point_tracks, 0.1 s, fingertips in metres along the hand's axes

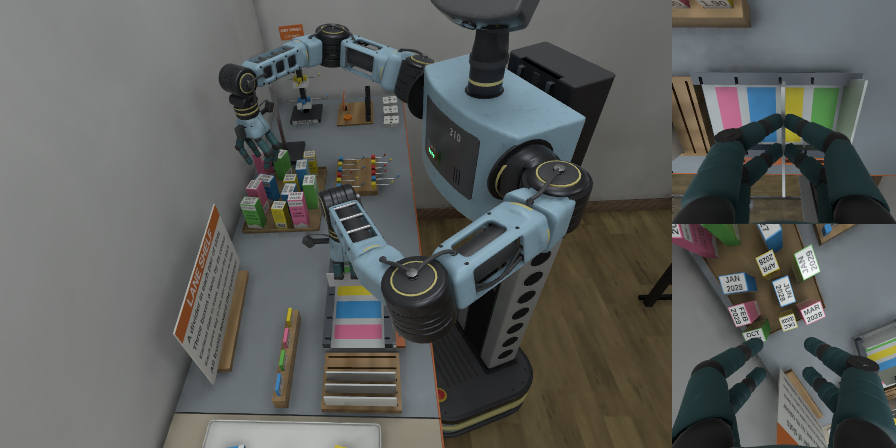R -201 -177 1075, 12 71 70, 86 27 -42, 41, tips 19 -29 131, 19 29 131, -19 29 131, -19 -29 131. L 30 115 945, 12 71 69, 7 -70 71, 0, tips 18 6 130, 19 -7 130, -19 -7 130, -19 6 130. Base. Camera 1656, -12 -71 -70
0: (248.8, 118.0, 0.991)
1: (251.9, 155.3, 1.088)
2: (269.7, 159.9, 1.062)
3 thumb: (0.019, -0.029, 0.131)
4 index: (0.019, 0.029, 0.131)
5 middle: (-0.019, 0.029, 0.131)
6 ring: (-0.019, -0.029, 0.131)
10: (342.5, 236.7, 0.862)
11: (347.9, 268.2, 0.952)
12: (347.5, 274.8, 0.938)
13 thumb: (0.018, 0.006, 0.130)
14 index: (0.019, -0.007, 0.130)
15 middle: (-0.019, -0.007, 0.130)
16 ring: (-0.019, 0.006, 0.130)
base: (0.000, 0.000, 0.000)

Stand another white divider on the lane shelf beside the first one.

0: (248.8, 118.0, 0.991)
1: (251.8, 155.2, 1.088)
2: (269.8, 159.9, 1.061)
4 index: (0.019, 0.029, 0.132)
5 middle: (-0.019, 0.029, 0.132)
6 ring: (-0.019, -0.029, 0.132)
10: (343.4, 228.0, 0.898)
11: (348.3, 258.8, 0.989)
12: (348.0, 265.1, 0.974)
13 thumb: (0.018, -0.018, 0.115)
14 index: (0.019, 0.028, 0.104)
15 middle: (-0.019, 0.028, 0.104)
16 ring: (-0.019, -0.026, 0.106)
